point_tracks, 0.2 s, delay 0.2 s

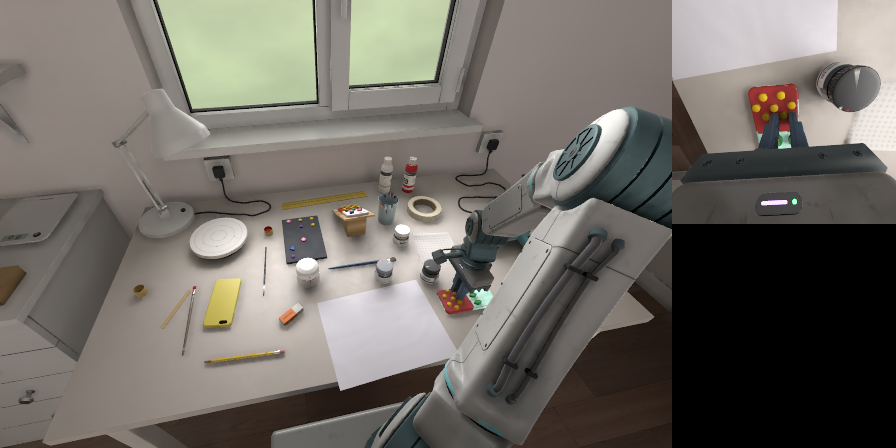R 315 173 770, 0 74 67, -19 -66 72, 14. Base. Head -11 42. Camera 1421, 0 -74 -67
0: (471.7, 259.6, 0.689)
1: (460.6, 295.8, 0.758)
2: (454.1, 284.9, 0.782)
base: (0.000, 0.000, 0.000)
head: (-0.197, 0.740)

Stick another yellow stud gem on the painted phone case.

0: (472.5, 258.0, 0.686)
1: (461.2, 294.5, 0.754)
2: (454.7, 283.6, 0.779)
